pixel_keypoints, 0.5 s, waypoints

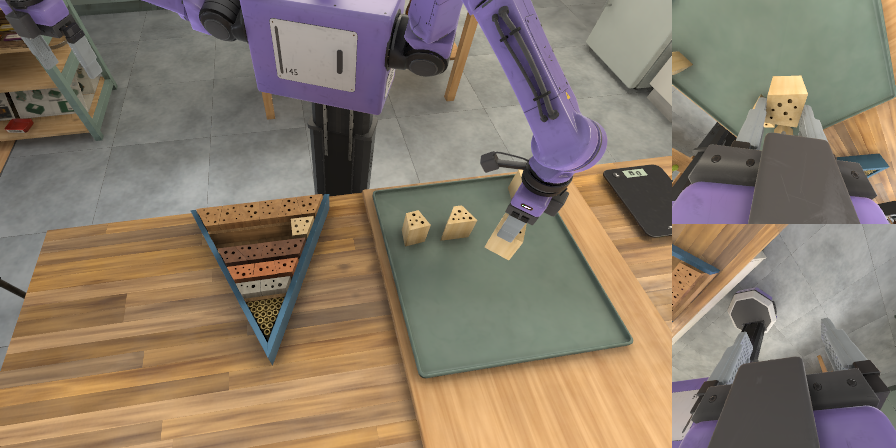R -521 -313 739, 0 56 83, -96 -24 17, 94. L 334 0 712, 1 56 83, -59 67 -45, 45. Base. Camera 787, 0 -56 -83

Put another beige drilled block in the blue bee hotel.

R195166500 L628477447596539469623531438 B500500500
